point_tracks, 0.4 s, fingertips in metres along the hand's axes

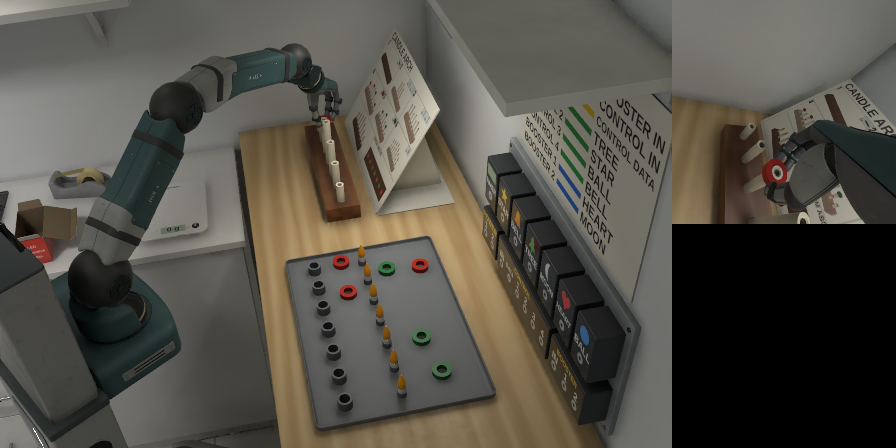R -28 -261 1872, 5 78 62, 59 -53 62, 27, tips 16 25 124, 24 68 125, 6 66 125. Base. Camera 1131, -7 -77 -64
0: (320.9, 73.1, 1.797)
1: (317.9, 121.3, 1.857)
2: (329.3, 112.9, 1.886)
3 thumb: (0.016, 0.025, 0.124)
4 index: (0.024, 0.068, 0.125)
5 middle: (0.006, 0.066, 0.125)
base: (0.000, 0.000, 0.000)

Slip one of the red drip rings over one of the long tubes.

0: (323.3, 74.2, 1.806)
1: (319.9, 121.6, 1.865)
2: (327.7, 116.6, 1.886)
3 thumb: (0.017, 0.032, 0.122)
4 index: (0.023, 0.064, 0.124)
5 middle: (0.006, 0.064, 0.124)
